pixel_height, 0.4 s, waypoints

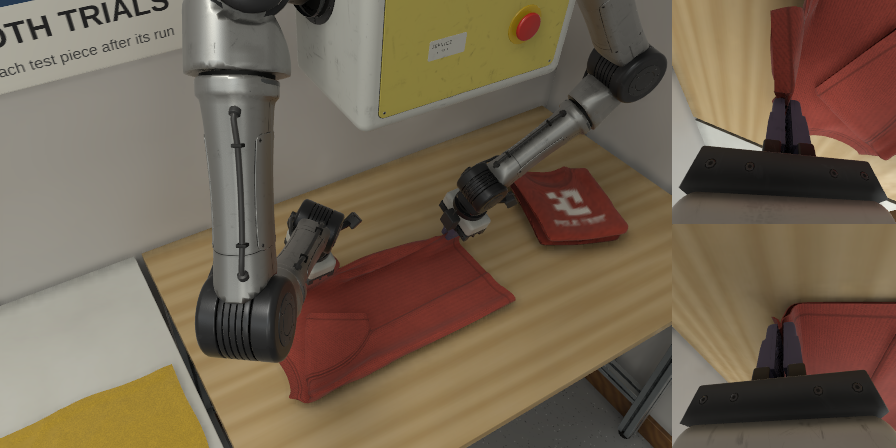R 255 947 955, -16 95 28, 47 32 -82, 5. L -56 886 786, -16 95 28, 48 32 -82, 4. Base. Camera 998, 0 70 72, 100 0 0

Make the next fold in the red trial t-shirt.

R456234050513500507502 L323298103513500508502 B500500500
